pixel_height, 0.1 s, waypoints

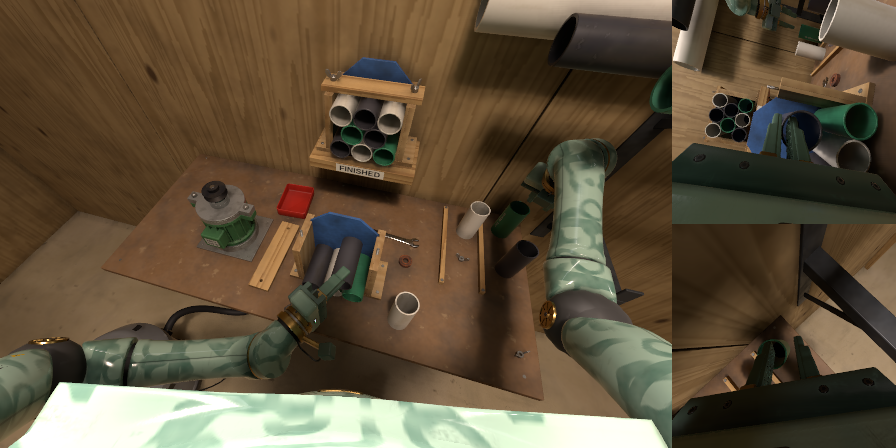R 502 513 440, 34 89 31, 69 0 -73, 28. L 15 528 251, 68 0 73, 0 100 0, 8. Base. Head 3 54. Camera 663, 0 81 59, 100 0 0

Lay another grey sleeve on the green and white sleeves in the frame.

R539201150 L343276110499500500492 B500501500 E501500
